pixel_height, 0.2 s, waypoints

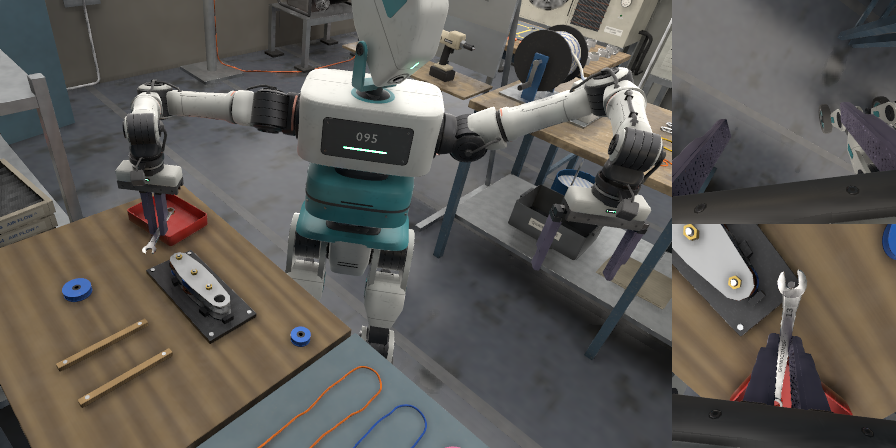R -348 756 913, 0 100 0, -100 0 6, 13. L 517 604 704, 0 100 0, -99 0 11, 128. Base. Camera 845, 6 61 79, 100 -9 0

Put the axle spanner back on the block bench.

R156227090500552500487 L572266242 B500500500
